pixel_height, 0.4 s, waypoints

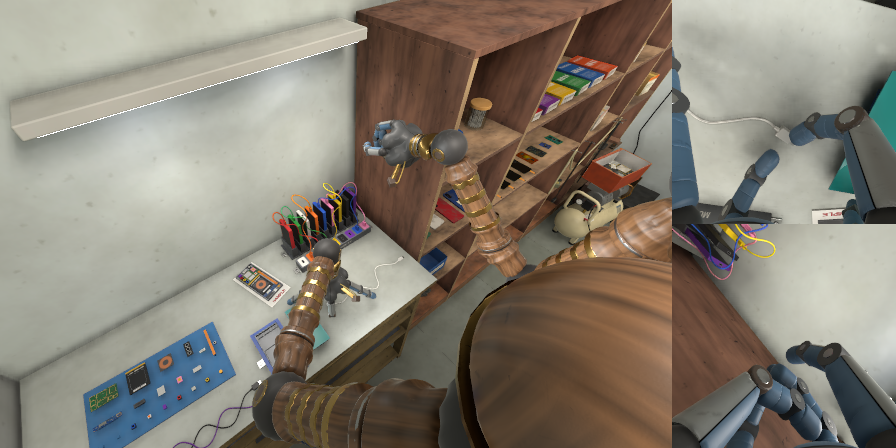R 101 550 835, -54 42 73, -25 -91 34, 0, tips 0 33 116, 17 0 179, 0 -8 151, -18 0 179. L -43 999 544, 1 100 0, 6 0 -100, 25, tips 0 22 163, 146 0 158, 0 -22 163, -143 0 160. Base. Camera 1020, -2 74 67, 100 3 0

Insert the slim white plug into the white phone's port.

R373142469t500502505i500500500m500487488r500501499 L331301008500497501501t500500500i501500500m500500499r497500497 B500500500
